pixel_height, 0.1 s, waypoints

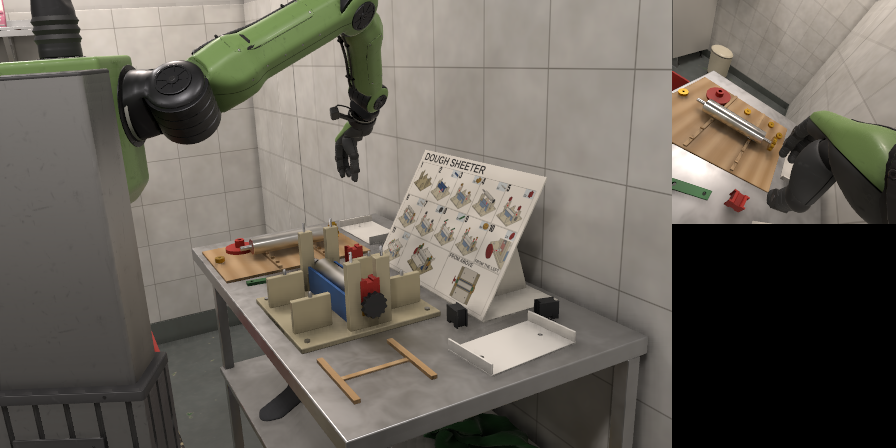R 13 301 1441, 0 100 0, -36 1 93, 45, tips 14 17 124, 21 77 126, 4 77 125, -13 77 121. Base. Camera 533, -2 28 96, 100 6 0

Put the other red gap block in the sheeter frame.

R349186200501498500499t500500500i500500500m500500500r500500500 B500500499
